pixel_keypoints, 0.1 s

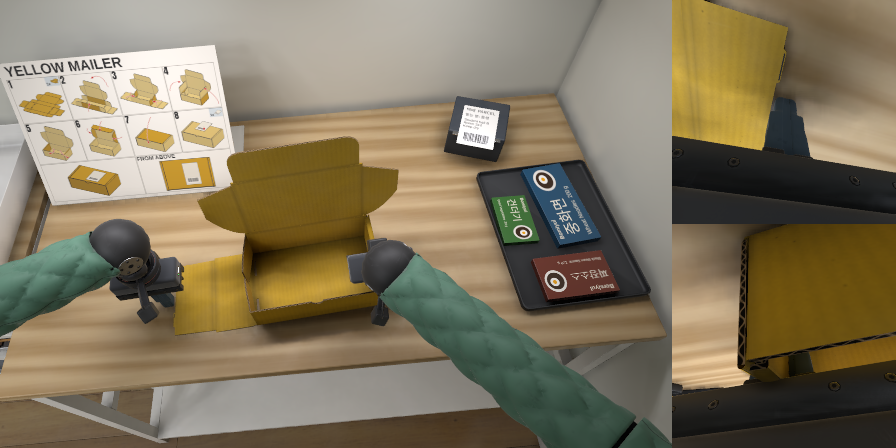R 73 72 903, -4 2 100, -99 15 -5, 9. L -323 146 892, 4 53 85, -99 16 -5, 0. Base. Camera 832, -4 -53 -85

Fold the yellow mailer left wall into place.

R546568518543557515531560516 L312571502332613501342610501 B500500500
